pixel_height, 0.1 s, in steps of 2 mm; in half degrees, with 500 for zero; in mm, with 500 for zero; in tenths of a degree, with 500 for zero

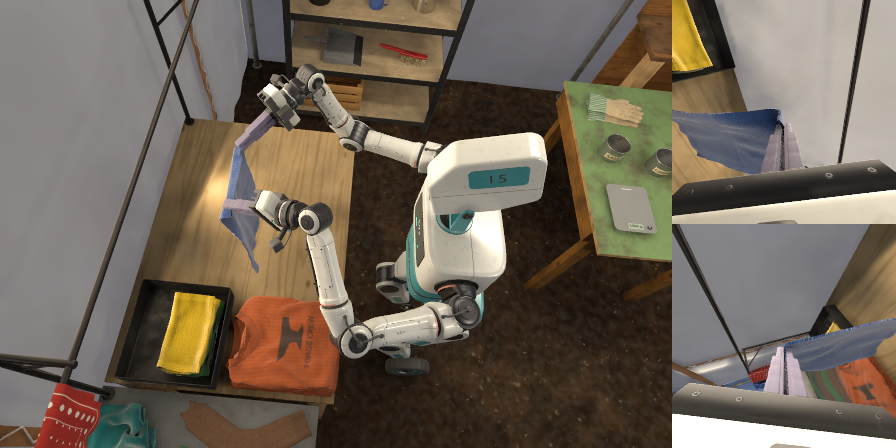R -199 994 742, -70 33 -63, 45 89 -2, 3. L -211 993 552, -83 43 35, -45 -89 2, 3. Base. Camera 2304, 5 89 45, 100 -6 0

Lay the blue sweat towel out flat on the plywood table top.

R237144650500500501497 L224205650501500502497 B500500500
